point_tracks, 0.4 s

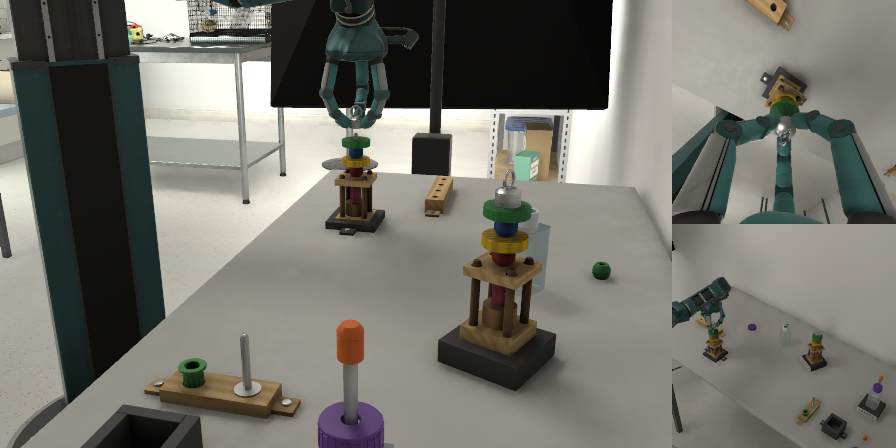R 34 -170 1083, 1 95 32, -22 32 -92, 19, tips 0 -16 152, 16 9 152, -17 10 152. Base. Camera 372, -1 -94 -33
0: (355.8, 39.8, 1.044)
1: (358.3, 115.0, 1.100)
2: (353.6, 119.2, 1.065)
3: (0.000, -0.016, 0.152)
4: (0.016, 0.009, 0.152)
5: (-0.017, 0.010, 0.152)
base: (0.000, 0.000, 0.000)

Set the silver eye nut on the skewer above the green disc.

0: (355.5, 46.4, 1.047)
1: (357.2, 122.0, 1.097)
2: (354.3, 124.7, 1.074)
3: (0.000, -0.005, 0.148)
4: (0.003, 0.003, 0.146)
5: (-0.004, 0.002, 0.145)
